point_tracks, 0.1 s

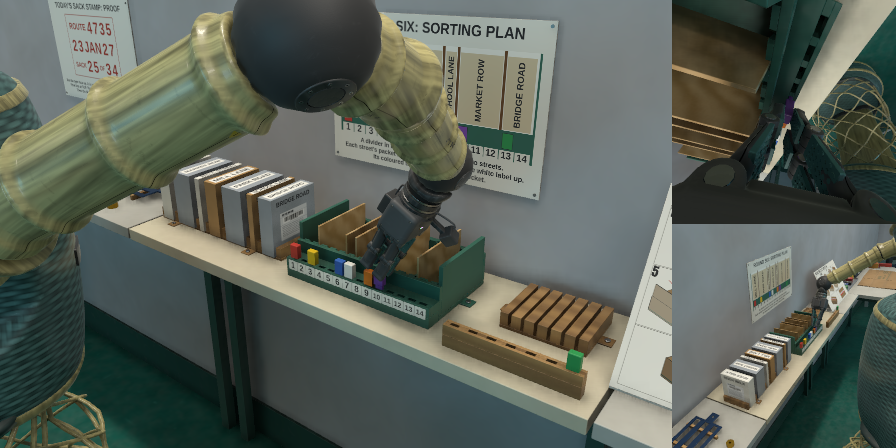R 74 65 1079, -37 67 64, -63 33 -70, 11. Base. Camera 585, -3 -92 -40
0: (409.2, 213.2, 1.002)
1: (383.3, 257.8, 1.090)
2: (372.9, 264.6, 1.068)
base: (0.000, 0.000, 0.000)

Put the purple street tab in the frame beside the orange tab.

0: (409.4, 216.7, 1.004)
1: (381.8, 262.2, 1.088)
2: (375.0, 266.6, 1.074)
